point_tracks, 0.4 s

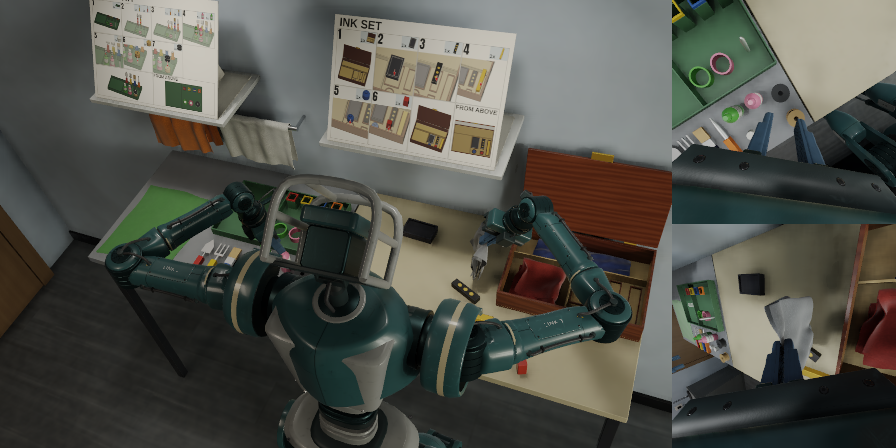R 381 42 1700, -36 36 86, 91 36 22, 3. L -153 54 1764, 39 57 72, 36 63 -69, 31. Base. Camera 1512, -15 -65 -75
0: (512.3, 222.6, 1.597)
1: (480.7, 238.0, 1.698)
2: (488.6, 241.3, 1.703)
10: (255.3, 217.4, 1.677)
11: (279.8, 249.8, 1.746)
12: (274.0, 237.4, 1.781)
base: (0.000, 0.000, 0.000)

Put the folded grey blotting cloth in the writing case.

0: (521.3, 223.1, 1.602)
1: (487.5, 238.9, 1.699)
2: (493.7, 242.9, 1.703)
